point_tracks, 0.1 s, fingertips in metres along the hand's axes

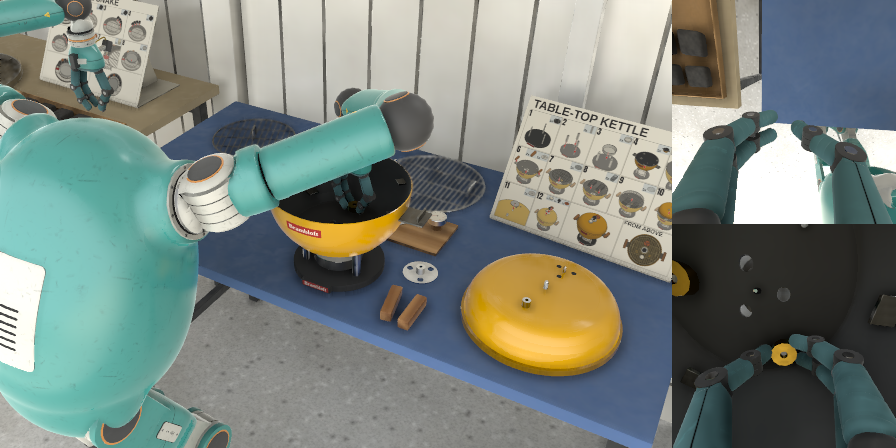R 38 -45 1587, 2 81 58, -67 -42 61, 21, tips 0 -21 145, 12 14 146, -12 20 146. L -562 -283 1704, 1 82 57, 87 27 -41, 14, tips 0 16 145, 12 -15 146, -12 -15 146. Base. Camera 987, -1 -82 -57
0: (352.1, 154.7, 1.518)
1: (358.7, 206.2, 1.575)
2: (345.8, 198.7, 1.600)
3 thumb: (0.000, -0.021, 0.145)
4 index: (0.012, 0.014, 0.146)
5 middle: (-0.012, 0.020, 0.146)
10: (84.5, 53.5, 1.635)
11: (100.7, 103.8, 1.697)
12: (89.8, 100.9, 1.711)
13 thumb: (0.000, 0.016, 0.145)
14 index: (0.012, -0.015, 0.146)
15 middle: (-0.012, -0.015, 0.146)
base: (0.000, 0.000, 0.000)

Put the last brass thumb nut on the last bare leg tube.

0: (352.3, 154.2, 1.520)
1: (362.5, 203.8, 1.583)
2: (342.5, 200.1, 1.596)
3 thumb: (0.000, -0.024, 0.145)
4 index: (0.012, 0.017, 0.146)
5 middle: (-0.012, 0.023, 0.146)
10: (84.6, 53.5, 1.636)
11: (100.8, 103.9, 1.697)
12: (89.8, 100.9, 1.711)
13 thumb: (0.000, 0.017, 0.145)
15 middle: (-0.012, -0.016, 0.146)
